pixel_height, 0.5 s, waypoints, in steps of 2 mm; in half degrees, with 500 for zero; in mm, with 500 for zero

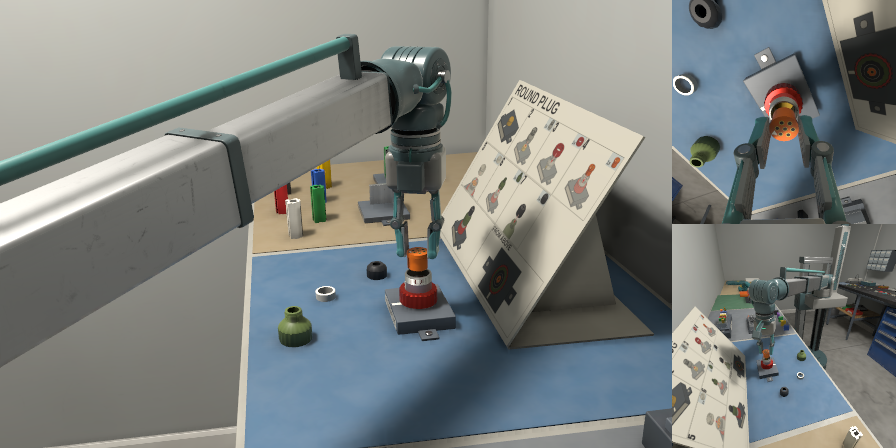R 90 358 833, 0 100 0, 95 0 -30, 28. Camera 1348, -2 36 93, 100 6 0

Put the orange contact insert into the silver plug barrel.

R417253488501499501491
